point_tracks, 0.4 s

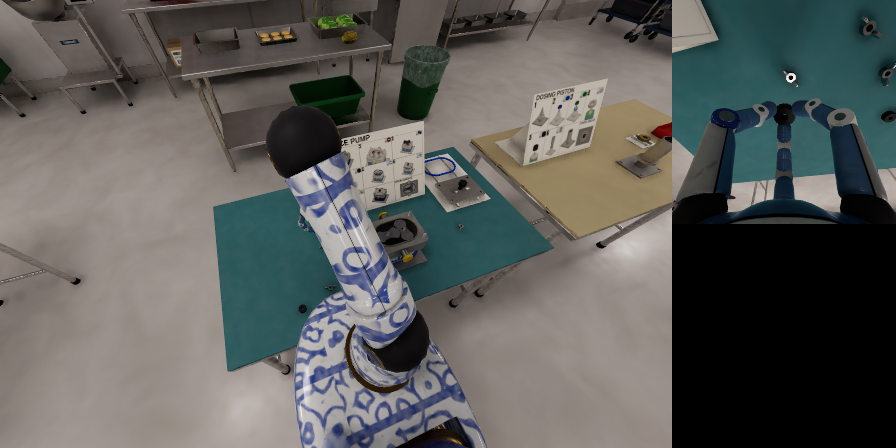R -66 15 849, -1 57 82, -38 75 -53, 21, tips 0 -18 146, 17 9 146, -16 10 146. Base. Head -20 54. Camera 808, 0 -58 -81
0: (313.6, 205.1, 0.751)
1: (318.3, 222.7, 0.860)
2: (313.2, 231.9, 0.838)
3: (0.000, -0.018, 0.146)
4: (0.017, 0.009, 0.146)
5: (-0.016, 0.010, 0.146)
base: (0.000, 0.000, 0.000)
head: (-0.351, 0.951)

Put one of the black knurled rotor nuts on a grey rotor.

0: (348.6, 193.3, 0.695)
1: (348.4, 215.7, 0.800)
2: (345.3, 221.8, 0.786)
3: (0.000, -0.013, 0.144)
4: (0.010, 0.006, 0.143)
5: (-0.010, 0.006, 0.143)
